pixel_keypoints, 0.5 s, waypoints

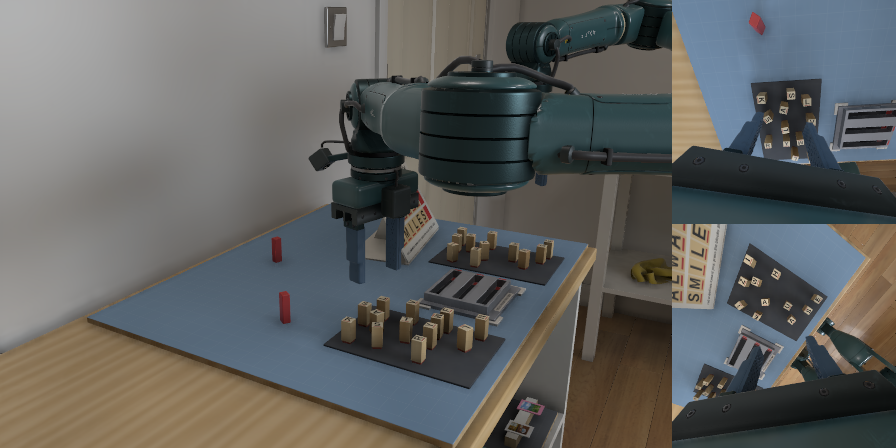R 296 -72 1017, 1 95 31, 98 -8 20, 60. L 52 55 829, 2 95 31, 74 -22 63, 56. Base. Camera 1222, -1 -95 -31

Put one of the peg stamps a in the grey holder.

R685399566668500580692505546 L538472513548594501527608529 B500500500
